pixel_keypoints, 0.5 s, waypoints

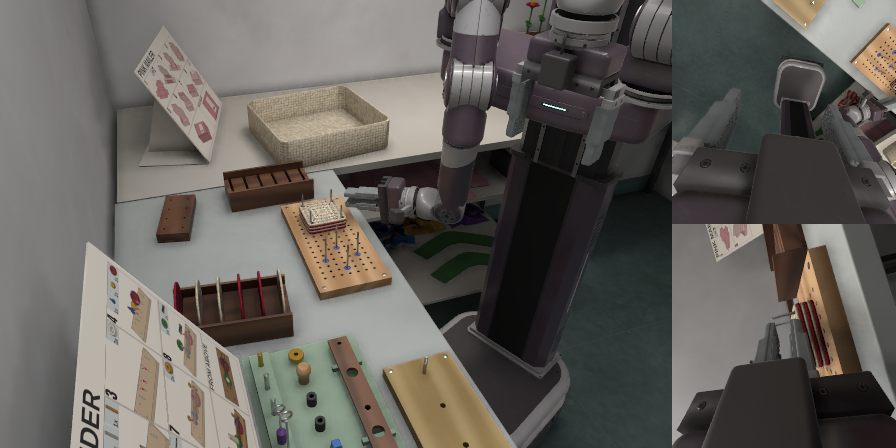R 35 -60 1211, -93 -9 36, 13 84 52, 15. L 274 -108 674, -1 82 58, -68 -42 60, 94. Base. Camera 718, 1 -82 -58

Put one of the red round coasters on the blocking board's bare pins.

R571398445516383447518405448 L739229500 B500500500
